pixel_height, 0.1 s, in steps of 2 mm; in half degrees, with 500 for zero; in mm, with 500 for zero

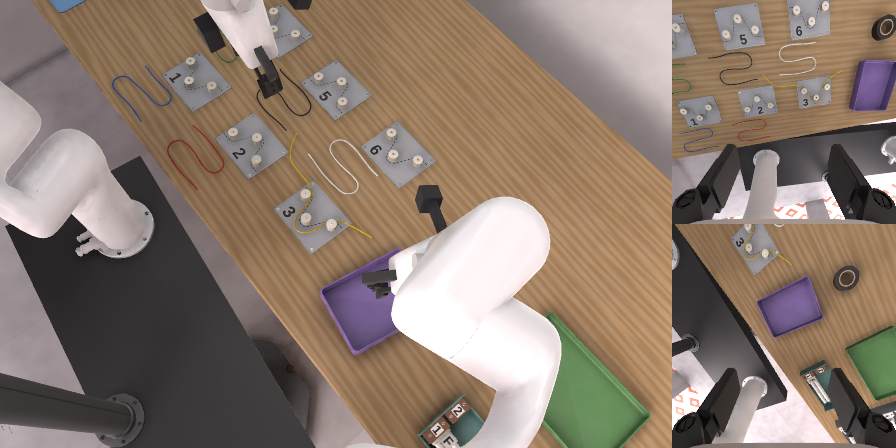R 115 715 209, -15 98 13, 99 14 8, 89. L -108 698 541, 13 99 -3, 50 -9 -86, 89. Camera 1808, 1 92 38, 100 -2 0

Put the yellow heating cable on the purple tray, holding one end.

R422303547500500500500 L269085542501513496489
